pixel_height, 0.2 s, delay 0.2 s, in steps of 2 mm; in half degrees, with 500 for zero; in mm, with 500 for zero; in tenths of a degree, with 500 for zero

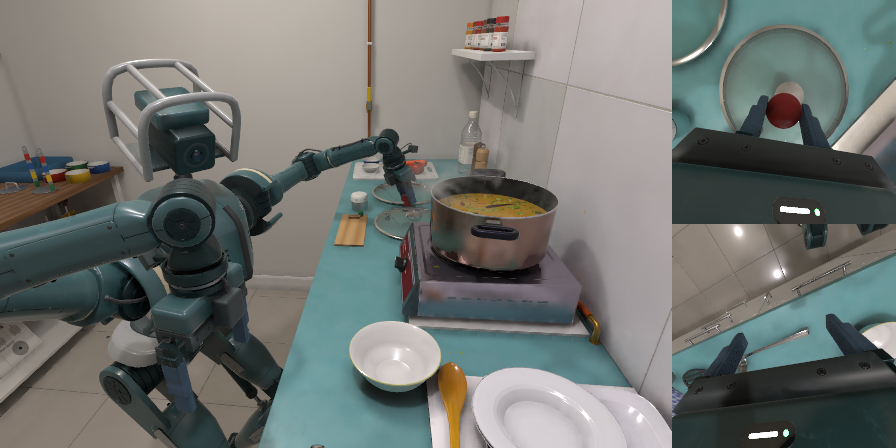R -163 365 385, 0 100 0, 32 0 95, 110. L 220 463 1210, 37 92 15, 38 -1 -92, 44. Base. Camera 1411, -1 41 91, 100 3 0

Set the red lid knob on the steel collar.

R215363523 L414199470500505499490 B500500500
